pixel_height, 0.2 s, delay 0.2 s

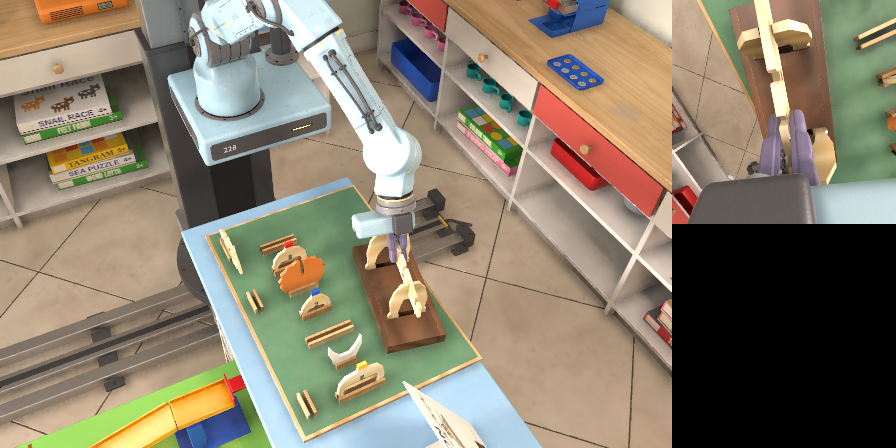R 115 902 766, 10 92 -37, -97 1 -24, 5. Camera 1021, 0 73 68, 100 0 0

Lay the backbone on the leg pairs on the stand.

R398253118500500500515
